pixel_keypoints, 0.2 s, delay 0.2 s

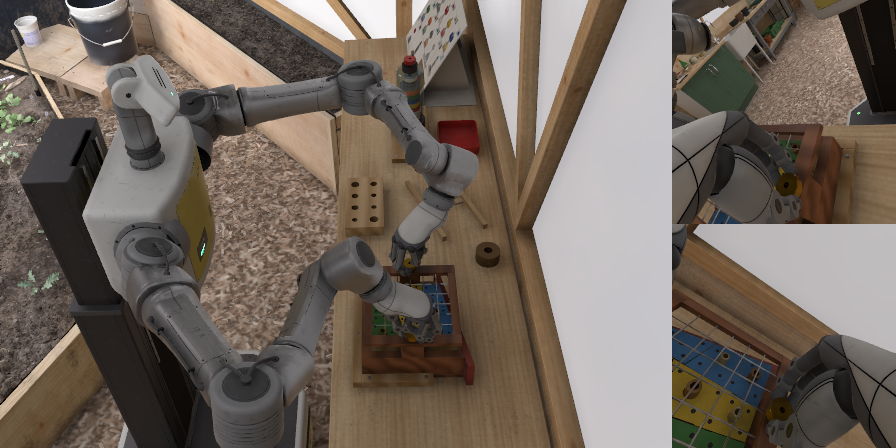R 146 210 1412, 6 72 69, 99 6 -15, 19, tips 16 34 134, 26 69 135, 6 70 135, -11 47 60. L 159 80 1547, 8 73 68, 75 -50 44, 19, tips 16 -35 133, 26 -71 135, 6 -69 135, -11 -47 60. Base. Camera 1268, -7 -72 -69

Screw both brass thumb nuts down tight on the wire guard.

R575597501569655502580662499t499513496i499492497m500492497r500500500 L573493499579553495568557503t499489496i498510497m500507498r500501500 B500500500
